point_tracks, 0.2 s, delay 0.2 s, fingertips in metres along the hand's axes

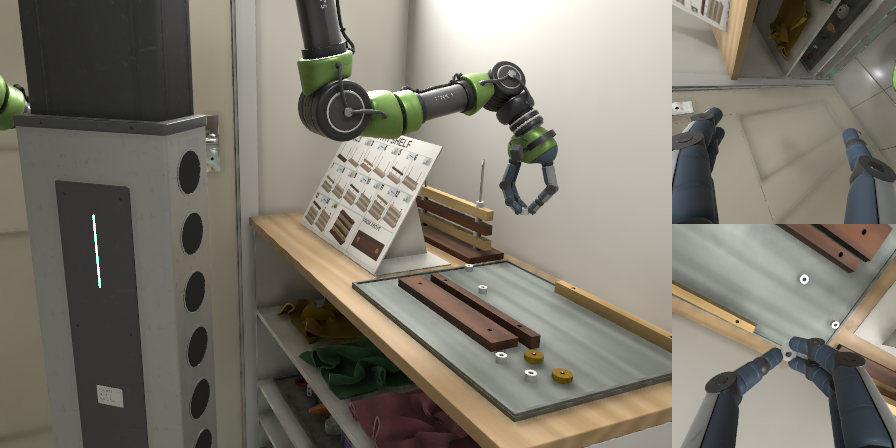R 370 -34 1233, 0 96 27, -84 -14 53, 5, tips 0 -10 144, 12 14 146, -12 12 146. L -418 13 1398, 33 43 84, -30 89 -34, 126, tips 0 75 145, 12 -74 147, -12 -74 147. Base. Camera 475, 2 -96 -28
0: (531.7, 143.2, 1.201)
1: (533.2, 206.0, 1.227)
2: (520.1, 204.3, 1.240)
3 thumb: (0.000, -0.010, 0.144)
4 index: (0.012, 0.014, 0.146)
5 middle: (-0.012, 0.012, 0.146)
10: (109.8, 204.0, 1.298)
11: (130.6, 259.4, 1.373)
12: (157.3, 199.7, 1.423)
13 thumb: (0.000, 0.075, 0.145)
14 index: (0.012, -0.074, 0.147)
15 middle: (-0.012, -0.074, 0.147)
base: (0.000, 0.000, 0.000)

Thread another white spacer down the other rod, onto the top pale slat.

0: (489.1, 111.1, 1.301)
1: (489.7, 169.7, 1.328)
2: (480.4, 168.7, 1.338)
3 thumb: (0.000, -0.005, 0.142)
4 index: (0.012, 0.008, 0.144)
5 middle: (-0.012, 0.007, 0.144)
10: (109.9, 204.0, 1.297)
11: (130.7, 259.4, 1.373)
12: (157.4, 199.7, 1.423)
